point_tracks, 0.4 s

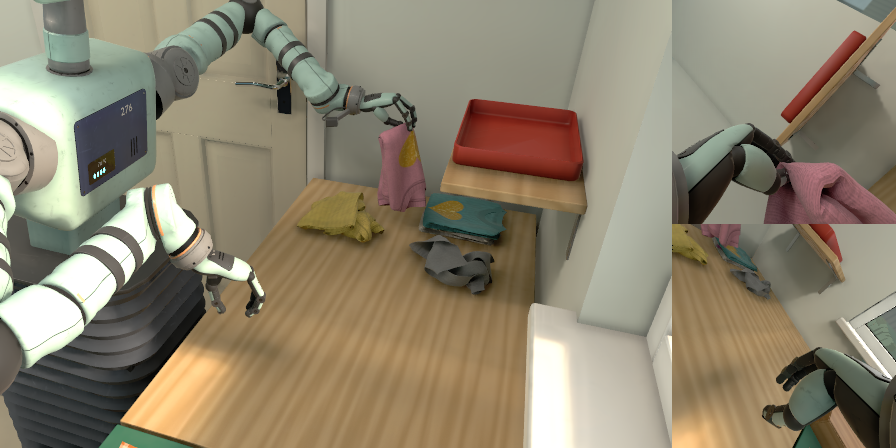R -157 130 880, -2 86 51, 100 -1 5, 30, tips 13 18 104, 18 61 105, 3 61 105. L 156 -212 1236, 68 70 22, -69 51 52, 0, tips 8 -38 102, 18 -44 105, 1 -48 106. Base. Camera 723, 2 -85 -52
0: (228.7, 241.4, 0.818)
1: (218.4, 306.2, 0.878)
2: (250.6, 305.7, 0.881)
3: (0.013, 0.018, 0.104)
4: (0.018, 0.061, 0.105)
5: (0.003, 0.061, 0.105)
10: (369.9, 85.2, 1.210)
11: (402.8, 129.2, 1.241)
12: (409.7, 123.8, 1.231)
13: (0.008, -0.038, 0.102)
14: (0.018, -0.044, 0.105)
15: (0.001, -0.048, 0.106)
base: (0.000, 0.000, 0.000)

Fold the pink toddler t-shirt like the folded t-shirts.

0: (228.6, 241.6, 0.818)
1: (218.2, 306.4, 0.878)
2: (250.5, 305.9, 0.881)
3: (0.012, 0.019, 0.104)
4: (0.018, 0.060, 0.105)
5: (0.004, 0.060, 0.105)
10: (377.6, 87.4, 1.222)
11: (412.3, 128.2, 1.258)
12: (419.0, 122.3, 1.249)
13: (0.016, -0.060, 0.090)
14: (0.016, -0.026, 0.096)
15: (0.004, -0.037, 0.100)
